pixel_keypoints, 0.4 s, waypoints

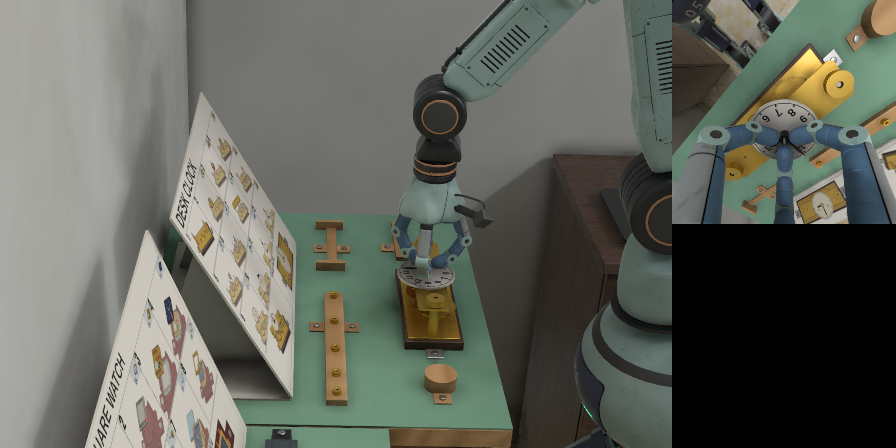R 132 64 1629, -4 89 46, -96 10 -27, 14, tips 0 -15 133, 13 7 133, -12 8 133. Base. Camera 1687, 4 -89 -46

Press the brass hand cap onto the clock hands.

R595452499602559500576564499t500497500i503502500m496502500 B500500500
